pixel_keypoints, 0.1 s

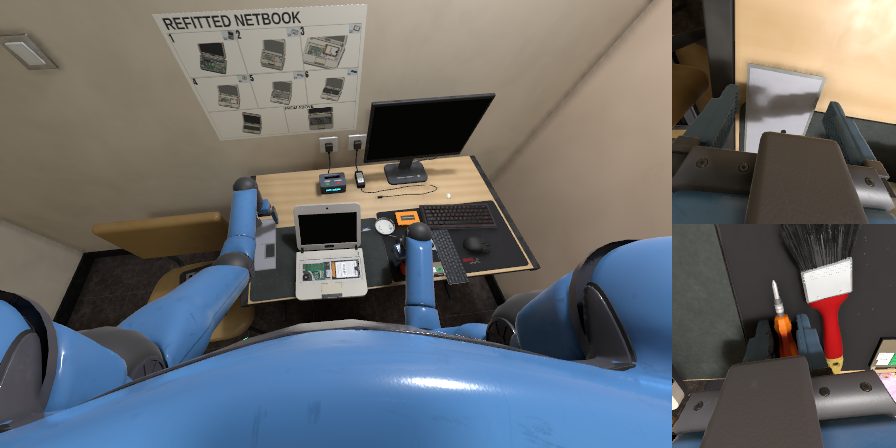R 253 144 894, 0 50 86, 97 -22 13, 28. L -303 -11 959, 0 50 87, 99 -11 6, 94. Base. Head -5 60. Camera 1614, 0 -50 -87

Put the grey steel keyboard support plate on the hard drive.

R571534500 L420473507 B500500500
